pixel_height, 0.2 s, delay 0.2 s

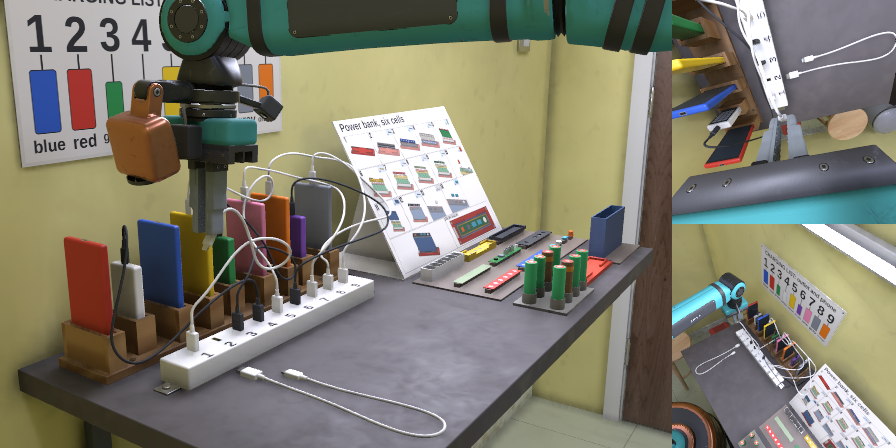R -149 192 806, -4 100 -6, 81 -1 -59, 11. Base. Camera 384, 0 23 97, 100 1 0

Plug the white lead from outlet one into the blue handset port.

R187201207545499467489 B500500500
